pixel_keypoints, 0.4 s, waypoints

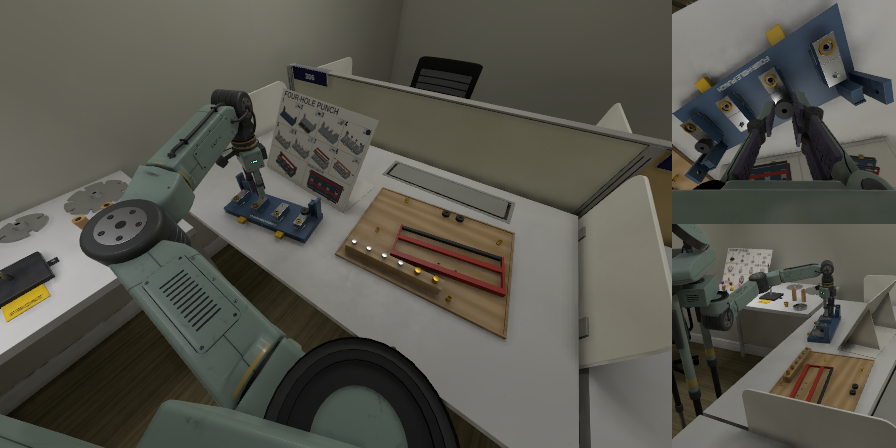R -242 -110 706, 0 67 75, -57 -61 54, 22. Base. Head 12 48. Camera 543, 0 -67 -74

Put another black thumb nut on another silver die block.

R413397503426451507421443499 B500500500
